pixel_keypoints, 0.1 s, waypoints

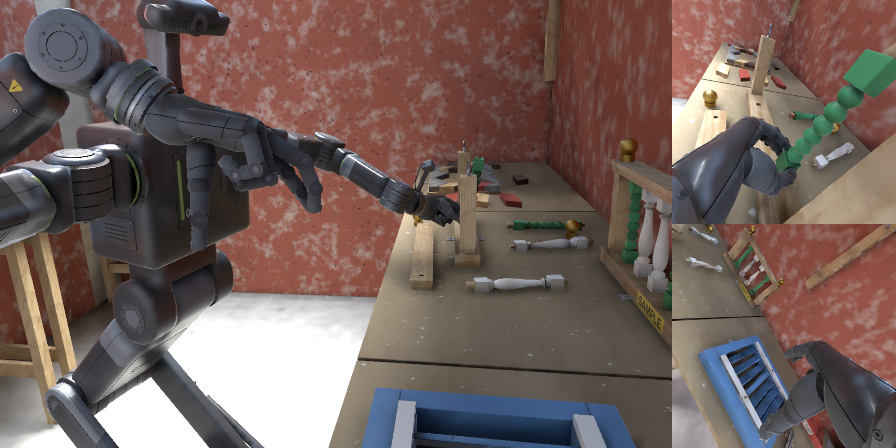R -81 -5 511, 32 95 5, 93 -32 15, 96, tips 15 -12 123, 23 106 124, 6 106 125, -10 40 66, -22 39 60. L 343 -9 1339, 85 53 -1, -20 30 -93, 20, tips 14 -28 124, 24 -63 126, 6 -63 126, -10 -43 56, -22 -42 51. Base. Camera 1267, -6 -96 -27

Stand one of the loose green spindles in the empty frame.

R380321501t500500500i499500500m499500500r500500500l500501501 L586466503627499504626495494t503476492i498512496m499511495r500500500l501500500 B500500500
